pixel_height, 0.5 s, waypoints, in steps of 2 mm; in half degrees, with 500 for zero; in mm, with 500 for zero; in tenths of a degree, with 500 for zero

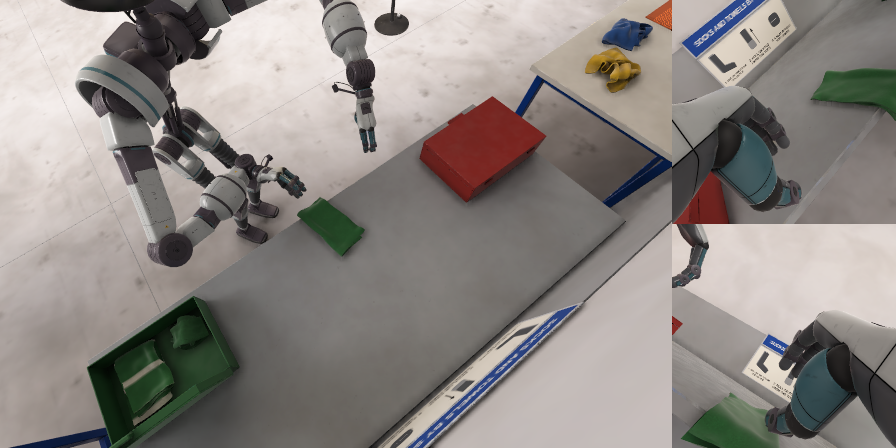R -227 1076 651, 71 48 -52, 42 -88 -24, 56, tips 21 20 153, 30 96 154, 6 96 155. L 44 1010 827, 4 99 -16, -22 16 96, 48, tips 21 -24 154, 30 -92 155, 6 -93 155. Base. Camera 1988, -6 90 42, 100 7 0

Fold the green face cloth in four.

R293191426487521480501t500500500i500500500 L366141488499530501501t500500500i500498500m500500500 B500500500
